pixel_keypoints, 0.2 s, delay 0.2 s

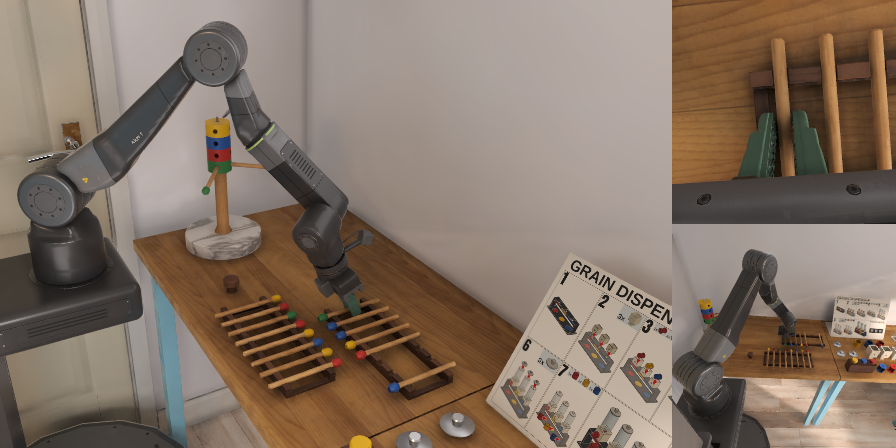R 34 177 1415, 32 74 59, 52 39 -76, 13. Camera 800, 2 -90 -44

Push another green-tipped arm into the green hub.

R497558497513613493518621500
